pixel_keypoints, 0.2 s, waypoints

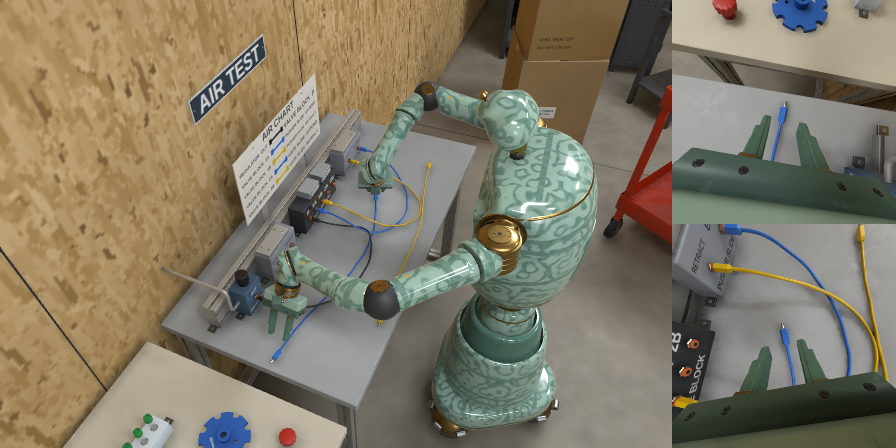R 136 -122 1881, 8 22 97, 100 1 -9, 36. L -156 296 1502, -19 93 31, -88 -31 37, 36. Base. Camera 1358, -6 -69 -72

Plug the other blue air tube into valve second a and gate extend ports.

R538430500530445500547446500 L451602500434654500451666500
